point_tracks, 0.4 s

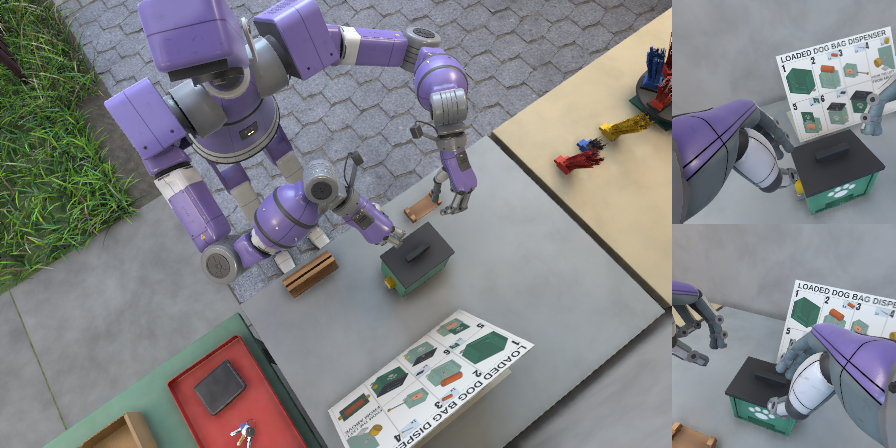R 126 5 1025, 45 12 89, 56 73 -38, 34, tips 15 22 124, 24 72 125, 7 71 126, -10 40 66. L 244 -47 1042, -21 61 77, -59 -70 40, 20, tips 15 -29 124, 24 -64 125, 6 -64 125, -10 -40 66. Base. Camera 2037, -7 -37 -93
0: (370.2, 218.4, 0.919)
1: (383.1, 216.4, 1.035)
2: (397.6, 233.9, 1.015)
3: (0.015, 0.022, 0.124)
4: (0.024, 0.072, 0.125)
5: (0.007, 0.071, 0.126)
6: (-0.010, 0.040, 0.066)
10: (462.5, 166.2, 0.950)
11: (434.6, 196.8, 1.050)
12: (446.5, 208.7, 1.034)
13: (0.015, -0.029, 0.124)
14: (0.024, -0.064, 0.125)
15: (0.006, -0.064, 0.125)
16: (-0.010, -0.040, 0.066)
base: (0.000, 0.000, 0.000)

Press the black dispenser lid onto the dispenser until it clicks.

0: (369.8, 218.0, 0.918)
1: (382.5, 215.9, 1.035)
2: (397.1, 233.4, 1.014)
6: (-0.010, 0.041, 0.066)
10: (462.7, 166.1, 0.950)
11: (434.8, 196.7, 1.050)
12: (446.6, 208.6, 1.034)
